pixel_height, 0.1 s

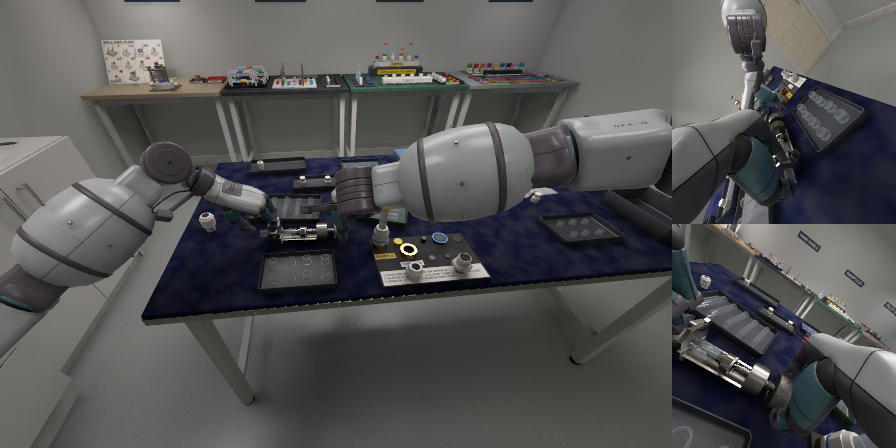R 17 470 539, 0 99 11, -2 -11 99, 29, tips 22 23 153, 22 91 154, 9 55 86. L -195 445 513, 12 95 27, -99 13 -3, 17, tips 21 -32 153, 23 -85 155, 9 -55 93. Base. Head -1 40. Camera 505, 0 64 77, 100 0 0

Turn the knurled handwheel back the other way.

R341229029530499501485t501525495i503476495m500500496 L261232039498500505498t500501500i502505500m500500500 B500500500 E499500
